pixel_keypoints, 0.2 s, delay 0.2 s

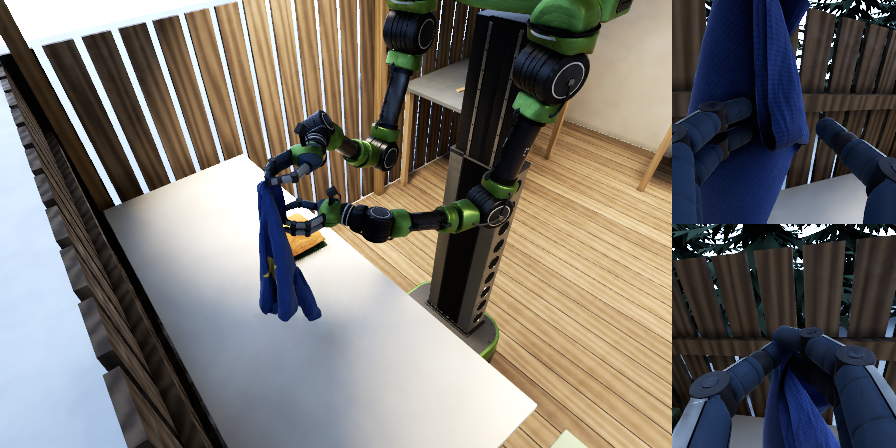R -147 -101 931, -67 55 -51, -74 -41 53, 0, tips 0 -4 146, 12 2 145, -12 6 148. L -127 -17 1052, -96 11 -26, -27 -63 73, 50, tips 0 34 146, 12 -33 146, -12 -33 146. Base. Camera 1134, -5 -75 -66

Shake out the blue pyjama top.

R472396500438435500432430500t500525484i500484491m500477488 L492482497444476500450503495t500500499i500500500m500500500 B500500500
